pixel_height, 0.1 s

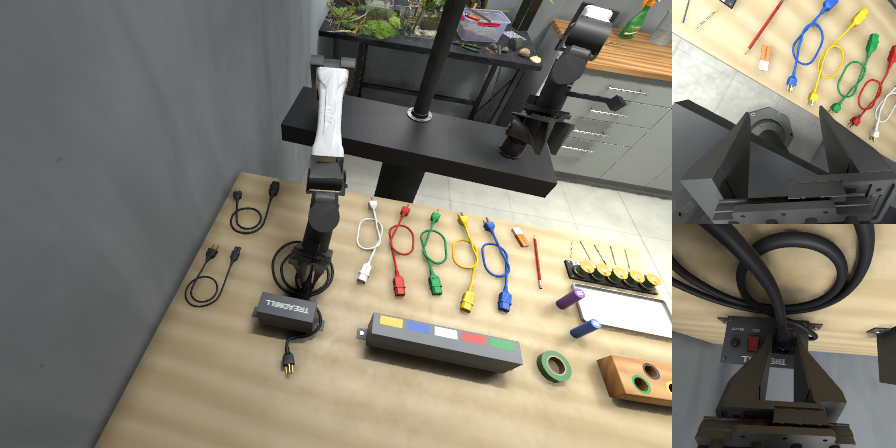R -14 662 328, -21 69 -70, 96 1 -28, 24. L 557 470 612, -11 90 -42, -86 -29 -41, 75. Camera 707, 6 80 60, 100 -7 0

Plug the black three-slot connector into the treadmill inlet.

R307282045500501500490 L547149237
